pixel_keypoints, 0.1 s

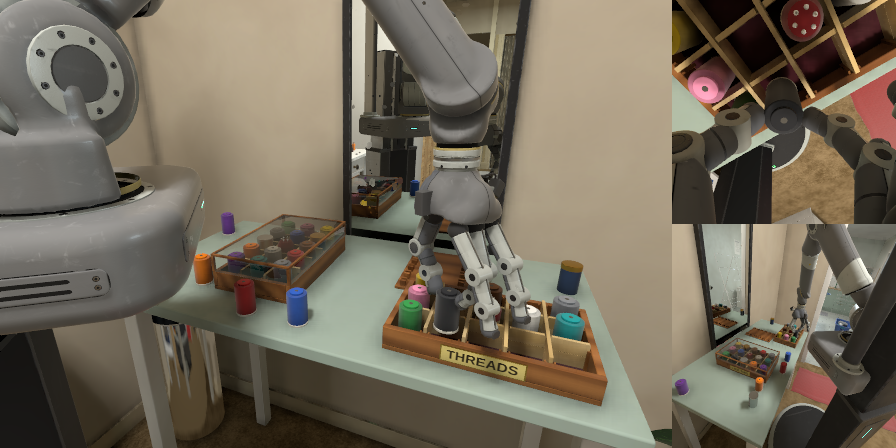R 166 94 549, 3 96 28, 50 22 -83, 31, tips 0 -29 176, 30 95 176, 0 26 178, -30 95 176. Base. Camera 375, -1 -95 -32

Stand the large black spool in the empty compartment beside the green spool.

R615501513602610502620624525t500510497i500500500m500484495r500500500 B500500500
